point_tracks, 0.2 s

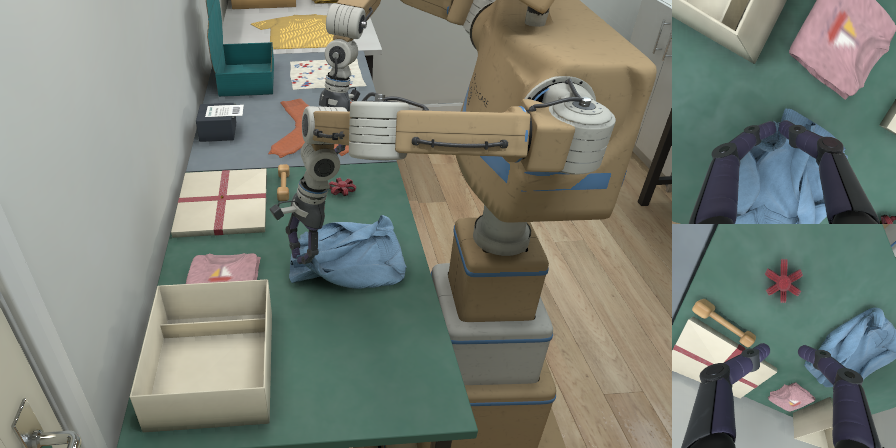R -18 -196 1476, -13 87 47, 72 41 -56, 32, tips 0 -25 146, 0 24 146. L -83 64 1245, -22 80 55, -58 -57 59, 1, tips 0 2 145, 0 -16 145. Base. Camera 1694, -1 -80 -60
0: (334.1, 99.4, 1.420)
1: (320.5, 142.1, 1.490)
2: (335.2, 149.0, 1.461)
3: (0.000, -0.025, 0.146)
4: (0.000, 0.024, 0.146)
10: (307.3, 206.9, 1.179)
11: (293.6, 249.8, 1.252)
12: (298.9, 255.7, 1.239)
13: (0.000, 0.002, 0.145)
14: (0.000, -0.016, 0.145)
base: (0.000, 0.000, 0.000)

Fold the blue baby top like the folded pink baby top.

0: (336.0, 96.7, 1.423)
1: (322.4, 139.0, 1.495)
2: (336.1, 146.3, 1.464)
10: (313.9, 198.7, 1.177)
11: (298.4, 239.7, 1.254)
12: (302.6, 245.8, 1.242)
13: (0.000, -0.003, 0.143)
14: (0.000, -0.009, 0.143)
